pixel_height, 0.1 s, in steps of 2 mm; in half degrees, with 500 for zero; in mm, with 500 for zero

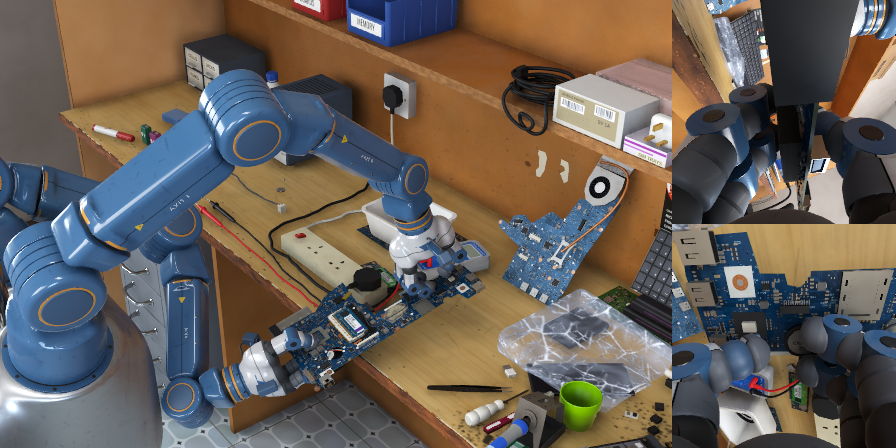R 141 871 1320, 29 95 15, -88 32 -36, 17, tips 0 -20 108, 15 19 110, -15 19 110. L -62 958 1238, 93 -32 19, -29 -94 -18, 7, tips 0 19 115, 16 -12 120, -15 -10 119. Camera 1800, -1 50 86, 100 2 0

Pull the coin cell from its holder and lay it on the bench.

R430271468500500500499t500500500i500499500m500500500 L310350421500500499493t499479485i502522485m499521484
